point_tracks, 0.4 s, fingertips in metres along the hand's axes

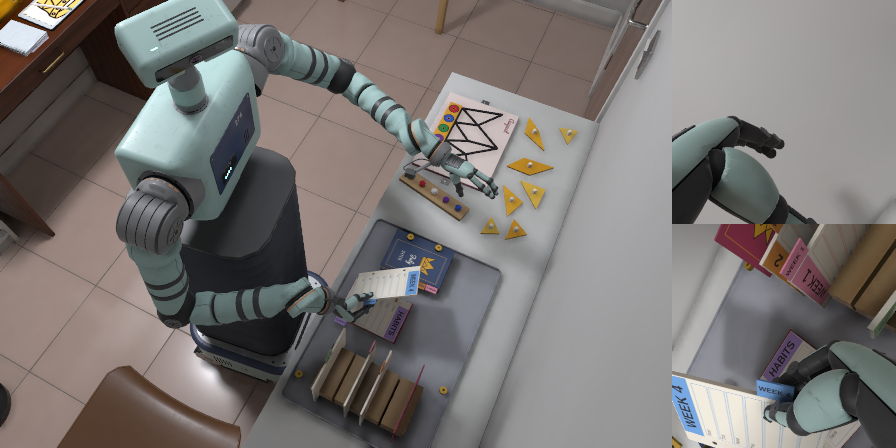R 81 175 1400, 78 -41 47, 17 86 48, 0, tips 13 35 104, 21 45 105, 6 46 105. L 342 -73 1431, 54 71 45, -59 -5 80, 81, tips 13 10 103, 18 -89 104, 3 -90 105. Base. Camera 1438, -2 -50 -87
0: (329.3, 321.0, 1.344)
1: (368.3, 293.1, 1.395)
2: (369.5, 299.8, 1.405)
3 thumb: (0.013, 0.035, 0.104)
4 index: (0.021, 0.045, 0.105)
5 middle: (0.006, 0.046, 0.105)
10: (452.9, 155.4, 1.377)
11: (459.4, 192.7, 1.471)
12: (491.9, 193.1, 1.390)
13 thumb: (0.013, 0.010, 0.103)
14 index: (0.018, -0.089, 0.104)
15 middle: (0.003, -0.090, 0.105)
base: (0.000, 0.000, 0.000)

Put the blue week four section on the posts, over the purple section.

0: (314.7, 324.9, 1.387)
1: (358.1, 301.8, 1.422)
2: (358.2, 307.1, 1.435)
3 thumb: (0.020, 0.069, 0.083)
4 index: (0.015, 0.026, 0.096)
5 middle: (0.004, 0.029, 0.094)
10: (452.9, 155.4, 1.377)
11: (459.4, 192.7, 1.472)
12: (491.8, 193.1, 1.391)
